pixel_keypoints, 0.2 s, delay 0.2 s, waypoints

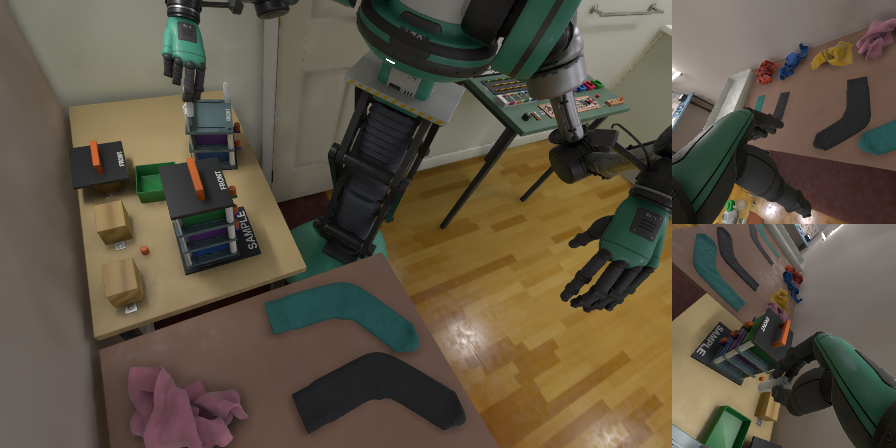R -311 -275 738, -37 68 64, 38 73 -57, 6, tips 15 34 124, 23 55 125, 6 56 125, -10 43 56, -22 42 51. L 386 72 564, -18 57 80, 45 -67 58, 96, tips 15 12 123, 21 -106 124, 4 -106 126, -13 -107 122, -28 -104 102. Base. Camera 1599, 18 -57 -80

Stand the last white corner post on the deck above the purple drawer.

R364212527358294522361302530t501512496i499494498m500494497r500500500l501499501 L799502500737527500733607500t500500500m500500500 B500500500
